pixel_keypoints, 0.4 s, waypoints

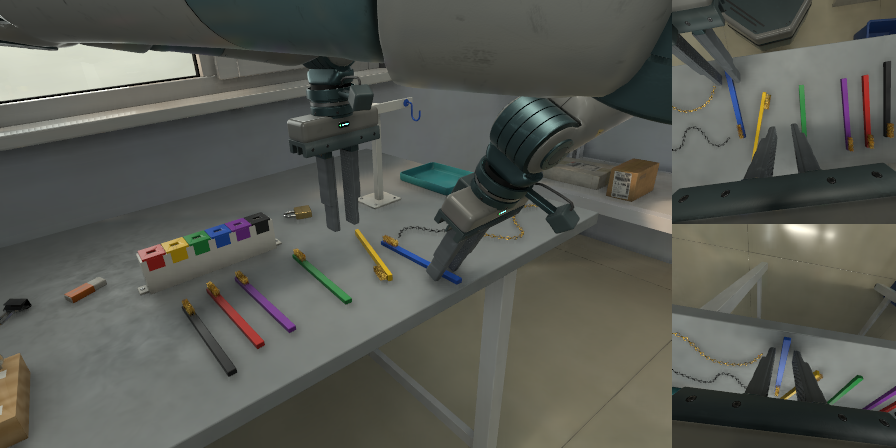R 171 67 652, -19 65 74, -82 31 -48, 30. L 11 -8 652, 9 90 43, -82 31 -48, 26. Camera 369, -9 -90 -42

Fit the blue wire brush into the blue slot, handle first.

R640486501611558490602565512 L499380500494497500517484500
